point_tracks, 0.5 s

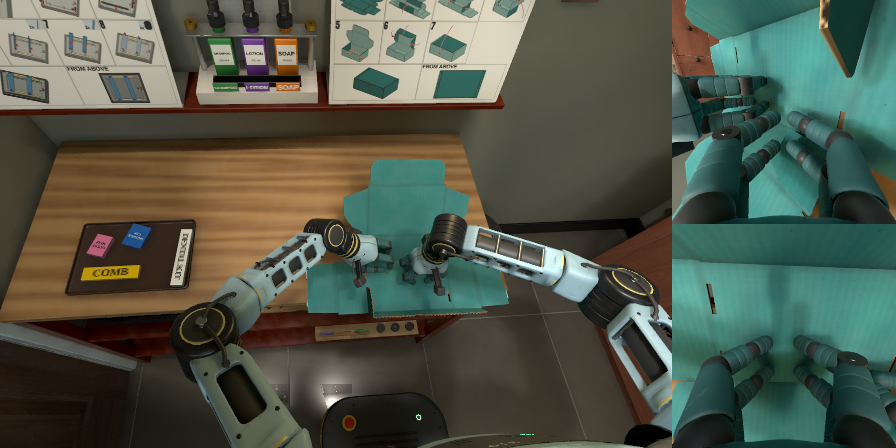R 209 126 903, -5 47 88, -99 7 -10, 20, tips 19 -19 130, 19 17 129, -19 18 130, -19 -19 130. L 119 92 887, 65 32 69, -76 35 55, 5, tips 18 10 131, 19 -11 131, -19 -11 131, -19 11 131. Base. Camera 1637, 6 -47 -88
0: (431.6, 254.2, 0.797)
1: (425.3, 272.1, 0.904)
2: (410.0, 273.3, 0.901)
3: (0.019, -0.019, 0.130)
4: (0.019, 0.017, 0.129)
5: (-0.019, 0.018, 0.130)
6: (-0.019, -0.019, 0.130)
10: (353.3, 246.8, 0.804)
11: (378.4, 261.5, 0.894)
12: (387.0, 258.5, 0.880)
13: (0.018, 0.010, 0.131)
14: (0.019, -0.011, 0.131)
15: (-0.019, -0.011, 0.131)
16: (-0.019, 0.011, 0.131)
base: (0.000, 0.000, 0.000)

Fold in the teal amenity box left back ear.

0: (431.7, 255.3, 0.803)
1: (426.7, 273.0, 0.911)
2: (408.6, 274.5, 0.906)
3: (0.019, -0.022, 0.131)
4: (0.019, 0.022, 0.131)
5: (-0.019, 0.021, 0.131)
6: (-0.019, -0.021, 0.131)
10: (355.8, 242.3, 0.791)
11: (372.4, 260.5, 0.891)
12: (388.9, 255.8, 0.870)
13: (0.018, 0.023, 0.131)
14: (0.019, -0.023, 0.131)
15: (-0.019, -0.023, 0.131)
16: (-0.019, 0.027, 0.131)
